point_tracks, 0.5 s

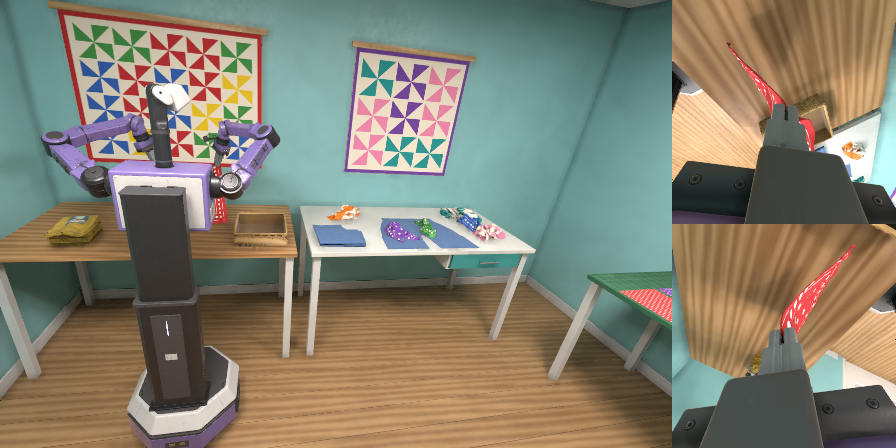R -651 -331 1772, -40 79 47, 62 61 -50, 3. L -953 -329 1705, 16 79 59, 37 -61 70, 1. Base. Camera 881, 9 -91 -39
0: (221.2, 142.7, 1.716)
1: (215.2, 161.5, 1.778)
2: (217.0, 163.6, 1.767)
10: (142.5, 139.1, 1.633)
11: (155.7, 159.6, 1.712)
12: (152.6, 161.5, 1.697)
base: (0.000, 0.000, 0.000)

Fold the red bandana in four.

0: (221.3, 142.9, 1.720)
1: (215.2, 161.5, 1.782)
2: (217.2, 163.9, 1.770)
10: (142.7, 139.3, 1.638)
11: (155.9, 159.8, 1.716)
12: (152.9, 161.7, 1.701)
base: (0.001, 0.000, 0.000)
